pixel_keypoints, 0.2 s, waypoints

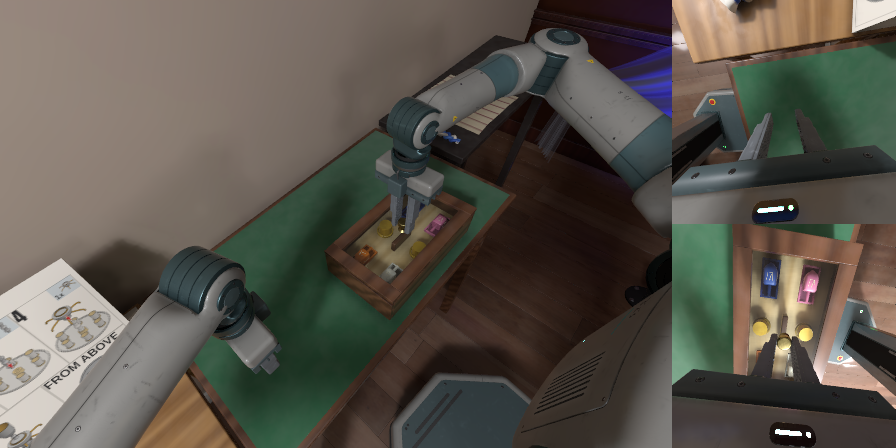R 153 -2 738, 9 65 76, 71 49 -50, 25. L -128 227 562, 7 62 78, -72 -51 47, 42. Base. Camera 702, -7 -62 -78

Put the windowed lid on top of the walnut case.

R570441511562494501569501519 L405655500415675500437712499 B500500500
